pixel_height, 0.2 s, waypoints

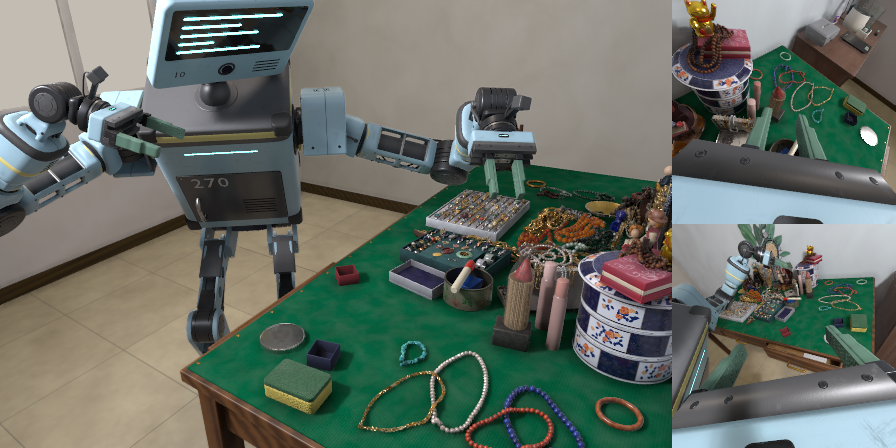R -326 214 905, 93 37 -7, -9 3 -100, 110. L 289 304 814, -9 56 -82, -100 -5 7, 34. Camera 532, -2 40 92, 100 4 0

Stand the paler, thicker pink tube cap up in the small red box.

R165140318 L524209197507488497500
